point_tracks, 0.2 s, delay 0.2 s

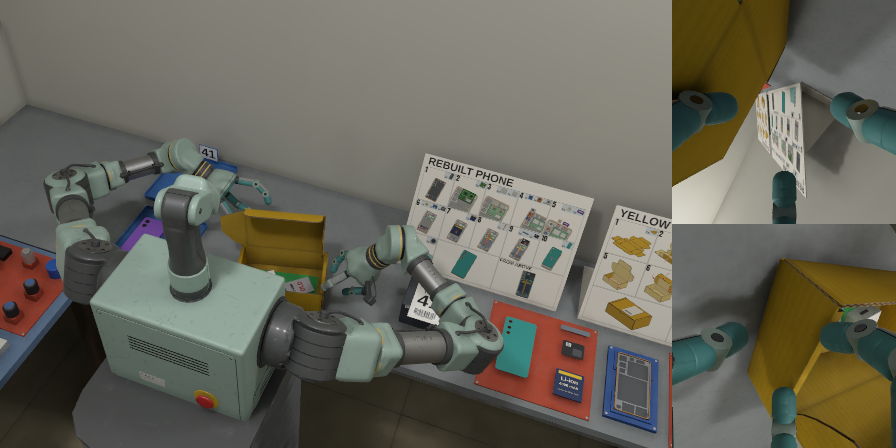R 0 141 1667, -60 42 68, -73 -63 -25, 53, tips 0 -34 146, 30 17 146, -30 17 147. L -201 -29 1738, 79 59 18, -29 8 95, 67, tips 0 42 147, 36 -21 147, -36 -21 146. Base. Camera 2151, 6 -71 -71
0: (366.1, 262.4, 1.585)
1: (345.9, 290.3, 1.677)
2: (324.0, 271.9, 1.658)
3: (0.000, -0.034, 0.146)
4: (0.030, 0.017, 0.146)
5: (-0.030, 0.017, 0.147)
10: (216.7, 183.2, 1.715)
11: (252.6, 213.2, 1.779)
12: (258.6, 209.8, 1.696)
13: (0.000, 0.042, 0.147)
14: (0.036, -0.021, 0.147)
15: (-0.036, -0.021, 0.146)
base: (0.000, 0.000, 0.000)

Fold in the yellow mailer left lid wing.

0: (365.8, 262.2, 1.586)
1: (347.2, 291.0, 1.678)
2: (323.8, 272.8, 1.659)
3: (0.000, -0.036, 0.146)
4: (0.035, 0.004, 0.146)
5: (-0.032, 0.018, 0.147)
10: (214.1, 182.3, 1.718)
11: (250.3, 210.9, 1.786)
12: (257.6, 207.0, 1.703)
